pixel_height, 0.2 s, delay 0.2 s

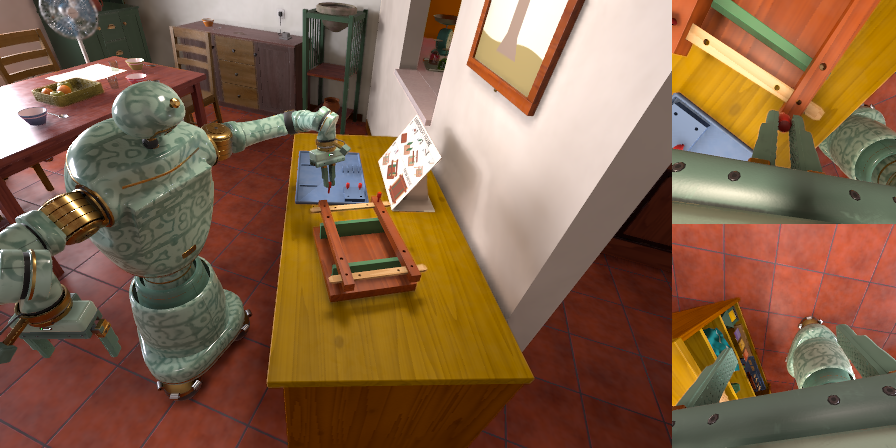R -443 620 339, 0 100 0, -100 0 -5, 110. L 16 644 993, 11 98 -17, -84 0 -54, 14. Base. Camera 851, 4 64 77, 100 -6 0

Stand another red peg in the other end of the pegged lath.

R080349230500500500500 L325190188500500501486 B500500500
